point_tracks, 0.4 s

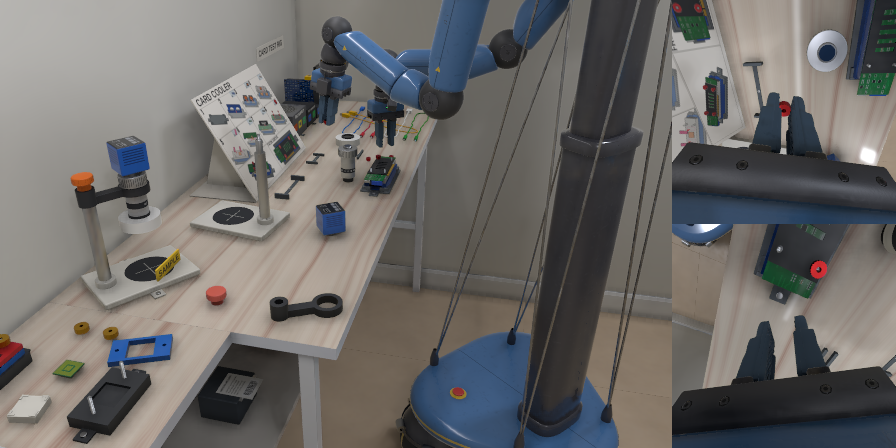R 143 -239 1719, 2 89 45, -95 16 -26, 24. L -24 -276 1558, -12 85 52, 85 35 -39, 13. Base. Camera 646, -2 -89 -45
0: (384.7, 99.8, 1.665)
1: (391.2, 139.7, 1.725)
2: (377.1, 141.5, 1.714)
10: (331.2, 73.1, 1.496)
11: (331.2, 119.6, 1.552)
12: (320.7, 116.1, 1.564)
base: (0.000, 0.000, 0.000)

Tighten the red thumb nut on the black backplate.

0: (386.6, 100.4, 1.682)
1: (391.8, 139.3, 1.747)
2: (380.2, 142.4, 1.725)
10: (360.1, 92.6, 1.505)
11: (360.9, 137.7, 1.561)
12: (353.5, 136.7, 1.565)
